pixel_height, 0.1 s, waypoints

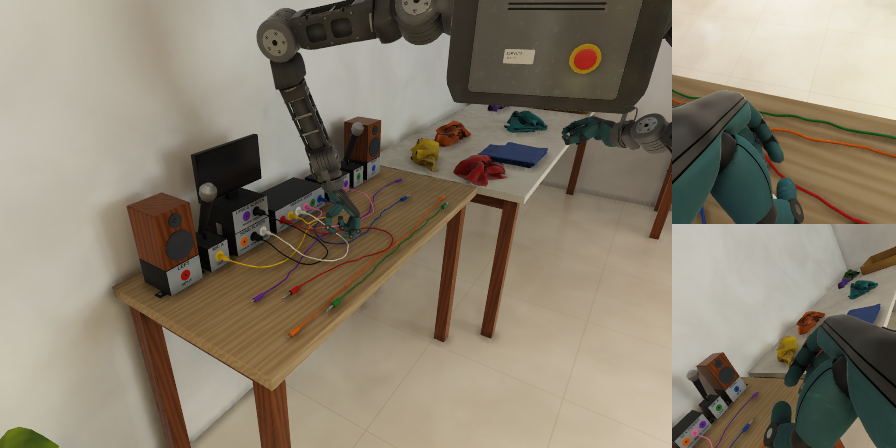R 608 357 1193, -81 44 40, 37 -15 92, 9, tips 18 30 106, 18 64 108, 7 43 75, -10 40 66. L 0 629 1131, -33 88 -34, -93 -36 -2, 9, tips 17 -30 107, 18 -64 108, 6 -43 74, -10 -40 66. Base. Camera 726, 0 46 89, 100 1 0

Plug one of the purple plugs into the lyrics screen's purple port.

R560136369500500500501t500500500i499500500m500500500r500500499 L318245088491521498501t501501501i499500500m501500499r500500500 B500500500
